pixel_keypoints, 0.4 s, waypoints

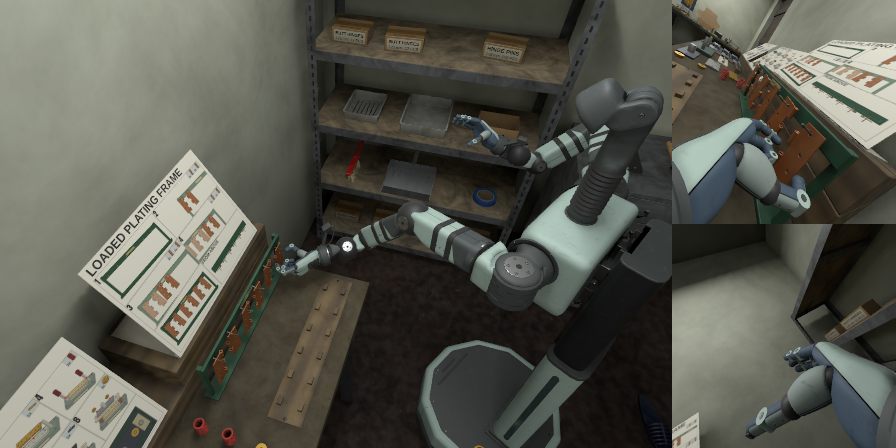R 393 -286 1324, -92 14 -36, -27 -90 34, 81, tips 13 -10 103, 18 89 104, 3 90 105, -11 90 102. L -167 100 1289, -93 -20 29, 35 -72 60, 32, tips 13 -8 92, 13 -70 92, 5 -36 63, -8 -34 55. Base. Camera 1103, -1 -69 -73

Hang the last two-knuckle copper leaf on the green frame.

R657356500632380500620340500 L513554430479543453472569446t500500500i500500500m500500499r500500500 B500500500
